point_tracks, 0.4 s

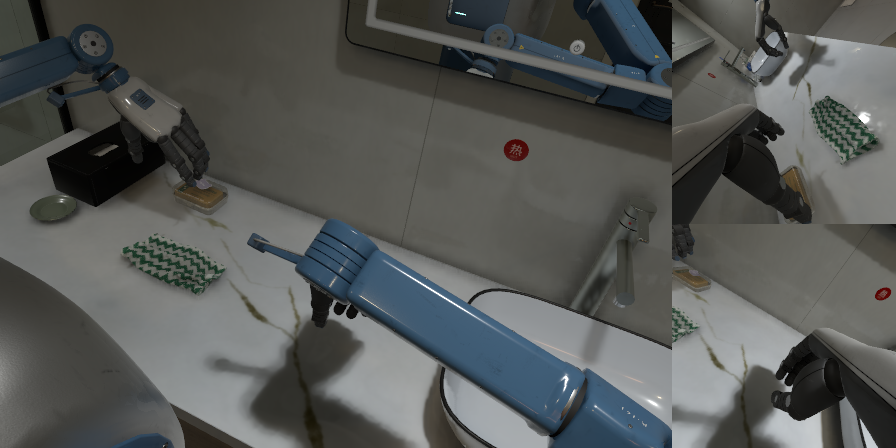R -15 148 872, -21 73 65, 42 -54 73, 21, tips 21 46 177, 30 88 178, 5 87 178, -18 88 173, -39 91 155. L -385 -129 1133, 0 64 77, -90 -33 29, 135, tips 21 12 176, 30 -145 178, 6 -144 178, -18 -145 173, -38 -139 150. Camera 811, 9 -78 -62
0: (341.3, 261.5, 0.793)
1: (321.0, 316.5, 0.857)
2: (331.2, 301.0, 0.886)
3: (0.021, 0.046, 0.177)
4: (0.030, 0.088, 0.178)
5: (0.005, 0.087, 0.178)
6: (-0.018, 0.088, 0.173)
7: (-0.039, 0.091, 0.155)
10: (147.8, 123.0, 1.041)
11: (136.0, 155.3, 1.155)
12: (191.5, 176.2, 1.111)
13: (0.021, 0.012, 0.176)
14: (0.030, -0.145, 0.178)
15: (0.006, -0.144, 0.178)
16: (-0.018, -0.145, 0.173)
17: (-0.038, -0.139, 0.150)

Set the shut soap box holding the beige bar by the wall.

done
